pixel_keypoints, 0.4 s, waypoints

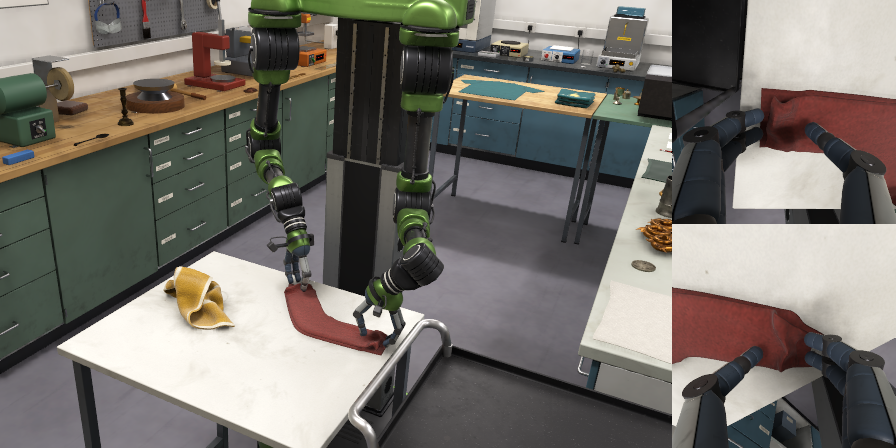R -103 160 1808, 0 95 32, -45 -29 85, 45, tips 0 -32 146, 12 30 147, -12 30 146. L 98 269 1585, -14 89 44, -92 -27 27, 45, tips 0 32 145, 12 -30 146, -12 -31 147. Base. Camera 1045, 4 -91 -41

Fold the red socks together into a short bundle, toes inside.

R462522502467588504459577500t500500500i500500500m500500500 L549602499530657499552669500i500499500m500500500 B500500500
